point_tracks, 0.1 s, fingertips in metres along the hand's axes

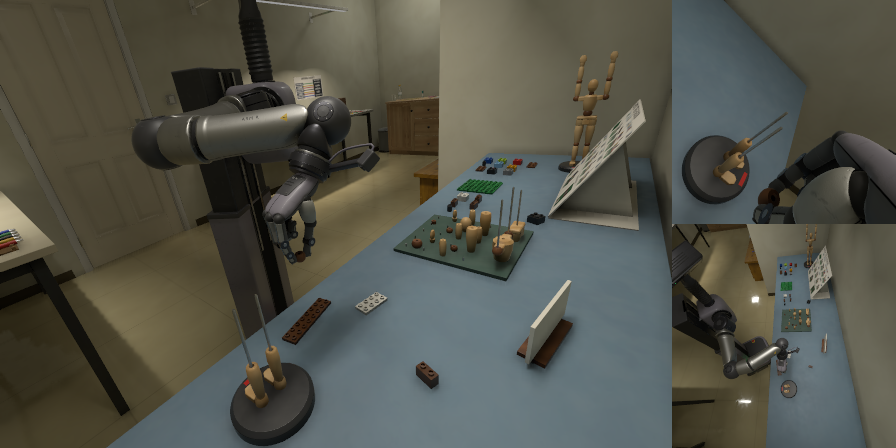R -56 43 469, 13 92 36, -77 32 -55, 6, tips 13 25 105, 13 50 106, 5 37 56, -9 35 50. Base. Camera 1143, -12 -91 -40
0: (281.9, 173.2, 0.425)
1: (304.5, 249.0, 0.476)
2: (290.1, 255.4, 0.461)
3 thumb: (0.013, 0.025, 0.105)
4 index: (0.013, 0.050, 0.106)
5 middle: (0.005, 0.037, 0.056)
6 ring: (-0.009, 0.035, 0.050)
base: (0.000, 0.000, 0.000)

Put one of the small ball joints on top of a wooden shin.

0: (249.2, 174.6, 0.380)
1: (275.2, 260.2, 0.426)
2: (260.8, 264.8, 0.418)
3 thumb: (0.014, 0.033, 0.103)
4 index: (0.014, 0.043, 0.104)
6 ring: (-0.009, 0.034, 0.050)
